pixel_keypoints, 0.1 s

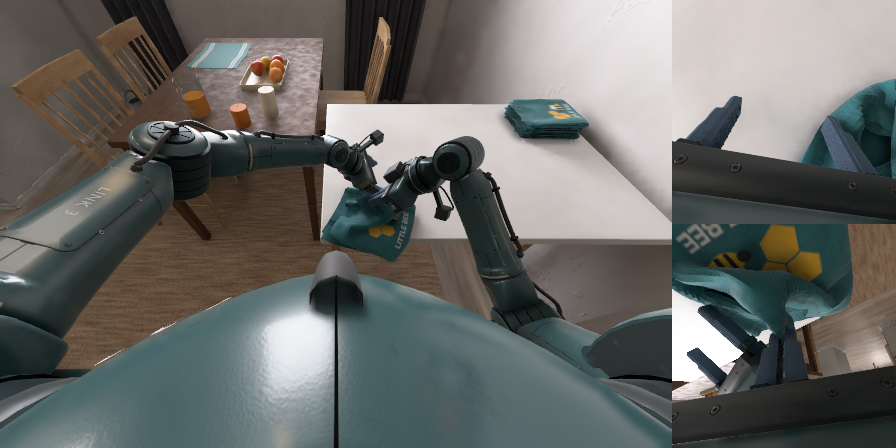R 93 -59 551, -50 24 83, -49 71 -50, 4. L 121 -136 677, 63 12 77, 23 91 -33, 90. Base. Head 0 54. Camera 1286, 0 -58 -81

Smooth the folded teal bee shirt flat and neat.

R577432499541456502536469496 L517410499546454499535406499
